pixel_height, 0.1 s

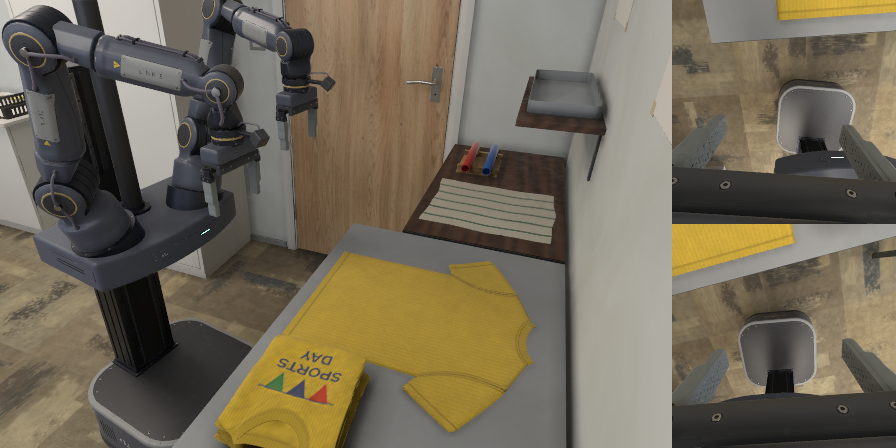R -206 411 855, 0 100 0, -53 0 -85, 110. L -96 380 1139, 0 100 0, -53 0 -85, 110. Base. Camera 693, 0 48 88, 100 1 0

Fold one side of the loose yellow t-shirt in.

R234197284 L297137314 B516502505
